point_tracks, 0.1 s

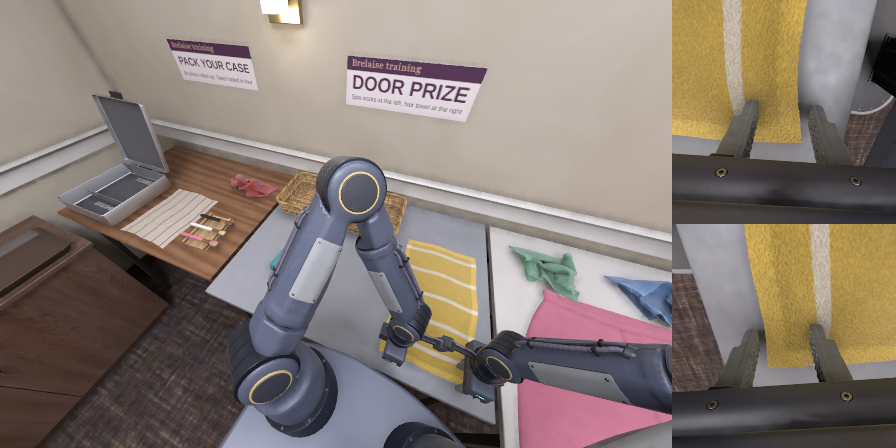R 328 402 586, 0 69 73, 42 -66 62, 43. L 156 351 632, 0 69 72, -42 65 -63, 44. Base. Camera 1519, 0 -68 -74
0: (482.7, 366.5, 0.498)
1: (459.6, 390.3, 0.566)
2: (461.2, 363.9, 0.605)
10: (399.3, 333.3, 0.545)
11: (387.2, 359.1, 0.612)
12: (393.2, 336.5, 0.652)
base: (0.000, 0.000, 0.000)

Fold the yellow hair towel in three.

0: (482.3, 362.1, 0.506)
1: (460.2, 378.2, 0.585)
2: (460.8, 368.6, 0.600)
10: (399.7, 329.7, 0.554)
11: (389.6, 348.5, 0.633)
12: (391.8, 340.1, 0.648)
